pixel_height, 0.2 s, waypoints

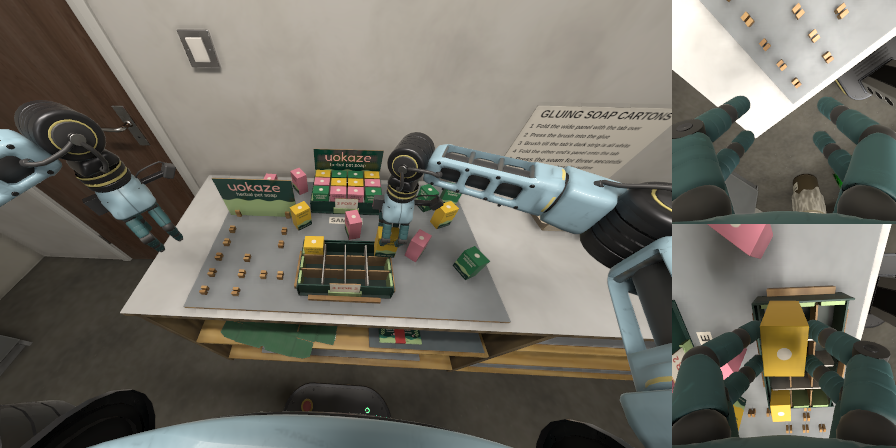R 135 450 342, 1 100 -1, -8 -1 -100, 34, tips 19 -24 131, 19 26 131, -19 25 131, -19 -25 131. L -371 375 292, 1 100 0, 72 -1 -69, 58, tips 18 37 131, 19 -37 131, -19 -37 131, -19 37 131. Base. Head 3 50. Camera 614, 0 77 64, 100 0 0

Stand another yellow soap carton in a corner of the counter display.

R380231155501496501485t500510497i500484495m500484495r500516495 L160230239500500500501t500500500i500500500m500499500r500500500 B500500500
